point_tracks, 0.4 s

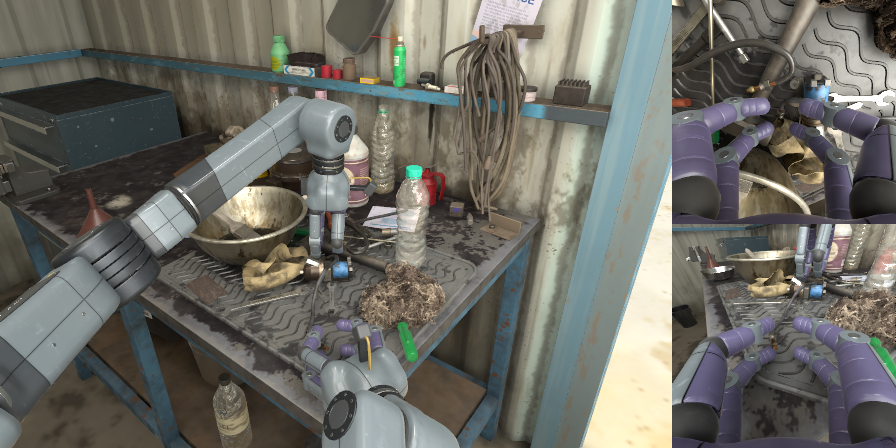R -6 188 729, -32 -20 93, 94 -18 29, 22, tips 22 -20 176, 22 21 176, -22 21 176, -22 -21 176. L -16 47 961, -1 85 52, -6 52 -85, 31, tips 22 25 156, 22 -25 156, -22 -23 176, -22 17 176. Camera 539, -4 -88 -47
0: (359.7, 380.6, 0.618)
1: (318.9, 345.1, 0.723)
2: (343.9, 338.4, 0.735)
3: (0.022, -0.020, 0.176)
4: (0.022, 0.021, 0.176)
5: (-0.022, 0.021, 0.176)
6: (-0.022, -0.021, 0.176)
10: (327.3, 194.9, 0.898)
11: (326.3, 252.8, 0.939)
12: (328.0, 239.0, 0.982)
13: (0.022, 0.025, 0.156)
14: (0.022, -0.025, 0.156)
15: (-0.022, -0.023, 0.176)
16: (-0.022, 0.017, 0.176)

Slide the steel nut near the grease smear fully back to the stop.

0: (346.2, 380.7, 0.614)
1: (312.3, 343.4, 0.723)
2: (337.9, 337.9, 0.732)
3: (0.022, -0.021, 0.176)
5: (-0.022, 0.022, 0.176)
10: (328.0, 194.9, 0.899)
11: (326.9, 252.7, 0.940)
12: (328.6, 238.9, 0.984)
